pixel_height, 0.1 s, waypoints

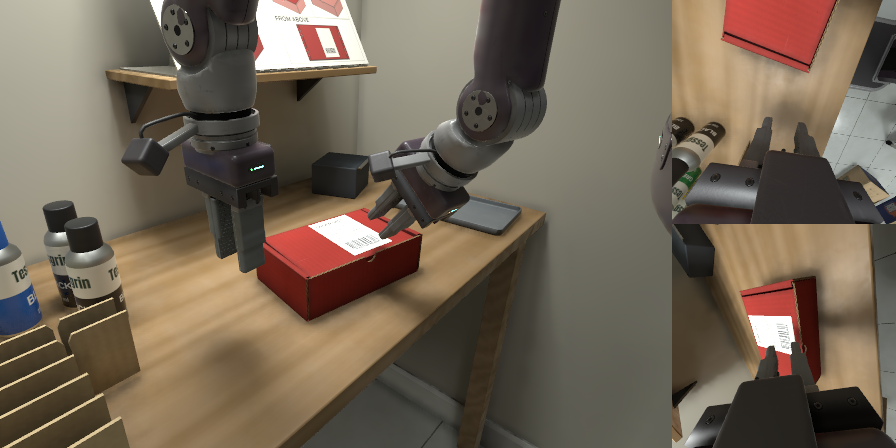R 72 232 523, -39 77 51, 48 64 -60, 21. L -104 219 406, 2 100 4, 73 1 -68, 34. Base. Camera 347, 1 41 91, 100 -2 0

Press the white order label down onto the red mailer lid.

R386220116500500500500 L238250127499499500499 B500500500
